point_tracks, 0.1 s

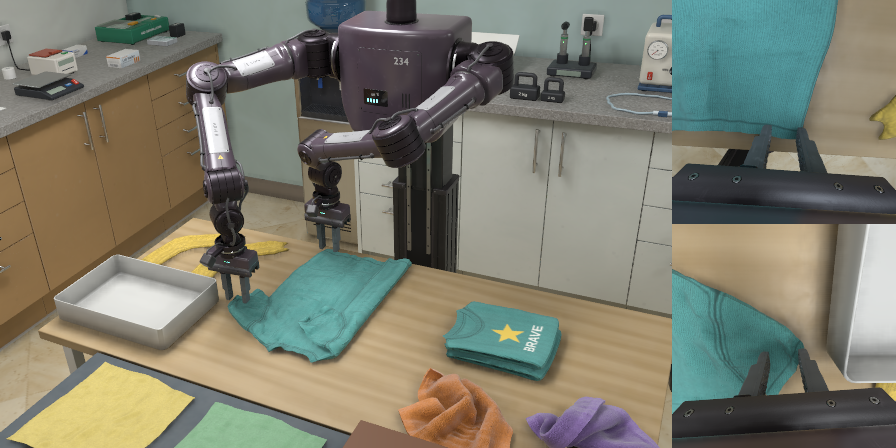R -232 168 1721, 5 88 47, -92 -14 36, 34. L -18 55 1914, 5 88 47, -88 -18 43, 30. Base. Camera 985, -5 -88 -47
0: (230.5, 250.5, 1.665)
1: (246.7, 296.5, 1.712)
2: (226.5, 292.5, 1.731)
10: (325.9, 203.2, 1.857)
11: (319.9, 242.3, 1.924)
12: (336.6, 246.0, 1.903)
base: (0.000, 0.000, 0.000)

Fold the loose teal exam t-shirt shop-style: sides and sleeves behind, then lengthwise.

0: (230.4, 254.1, 1.669)
1: (246.5, 299.9, 1.716)
2: (226.4, 295.9, 1.735)
10: (325.9, 205.5, 1.862)
11: (320.2, 244.6, 1.929)
12: (336.8, 248.2, 1.908)
